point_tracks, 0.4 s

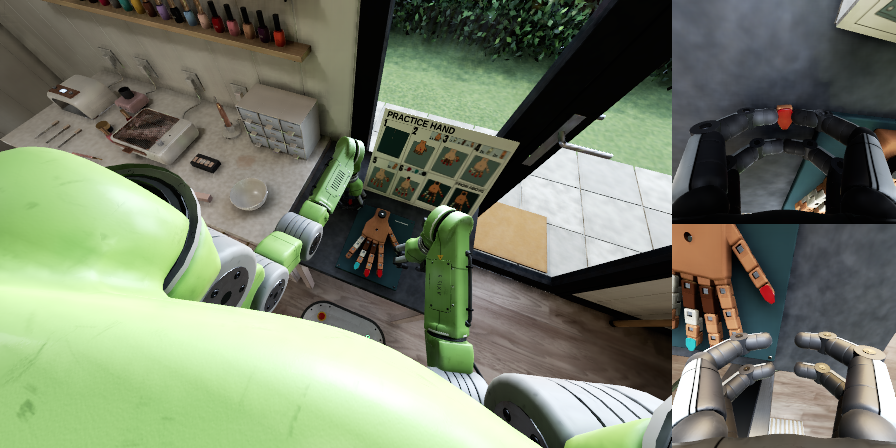R 231 120 689, 0 44 90, 98 16 -8, 22, tips 19 -19 131, 18 19 130, -18 18 130, -18 -18 131. L 53 -71 878, 5 58 81, 97 16 -18, 12, tips 19 14 130, 18 -14 130, -18 -6 130, -18 6 130. Base. Camera 759, 0 -44 -90
0: (424.1, 248.6, 0.581)
1: (403.3, 260.7, 0.690)
2: (416.9, 263.1, 0.687)
3: (0.019, -0.019, 0.131)
4: (0.018, 0.019, 0.130)
5: (-0.018, 0.018, 0.130)
6: (-0.018, -0.018, 0.131)
10: (348.4, 182.8, 0.781)
11: (352.5, 205.6, 0.875)
12: (344.5, 204.4, 0.881)
13: (0.019, 0.014, 0.130)
14: (0.018, -0.014, 0.130)
15: (-0.018, -0.006, 0.130)
16: (-0.018, 0.006, 0.130)
base: (0.000, 0.000, 0.000)

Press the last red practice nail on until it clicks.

0: (424.0, 248.6, 0.581)
1: (403.3, 260.8, 0.690)
2: (416.9, 263.1, 0.687)
3: (0.019, -0.019, 0.130)
4: (0.018, 0.018, 0.130)
10: (348.3, 182.5, 0.779)
11: (350.9, 205.1, 0.875)
12: (345.9, 204.4, 0.878)
13: (0.019, 0.006, 0.126)
14: (0.018, -0.001, 0.123)
15: (-0.018, 0.007, 0.123)
16: (-0.018, -0.007, 0.123)
